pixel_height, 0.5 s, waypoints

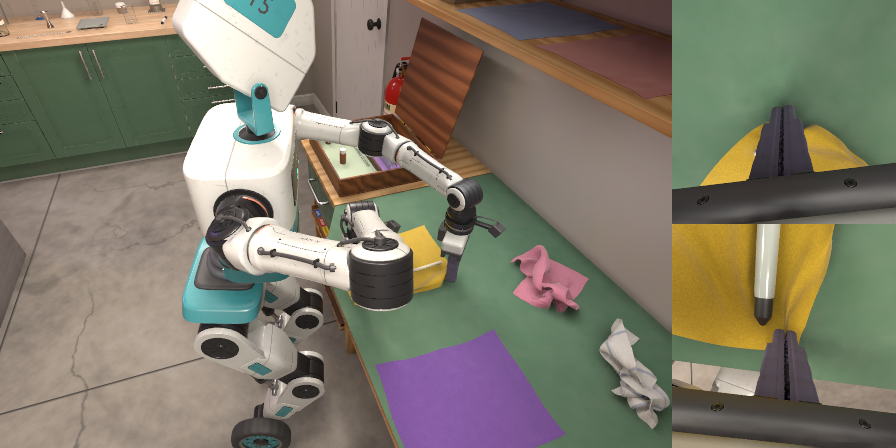R 48 799 643, 0 100 -1, 32 -1 -95, 2. L 293 798 706, 6 100 -3, -45 0 -89, 2. Base. Camera 812, -1 66 75, 100 1 0

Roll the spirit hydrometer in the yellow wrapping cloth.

R357294013501500500498 L454273014500463498499 B500500500
